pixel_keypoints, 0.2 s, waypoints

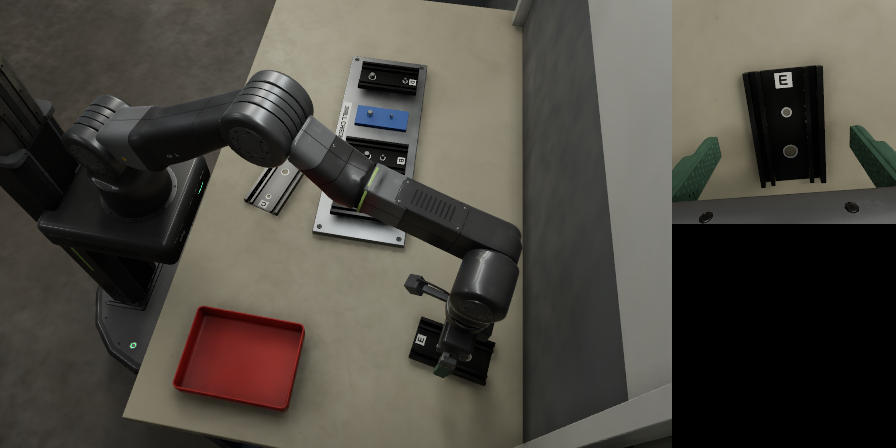R 196 197 879, -1 50 87, 37 -81 46, 110. Base. Camera 929, 0 -50 -87

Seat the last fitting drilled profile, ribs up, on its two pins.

R632639511 B500500500
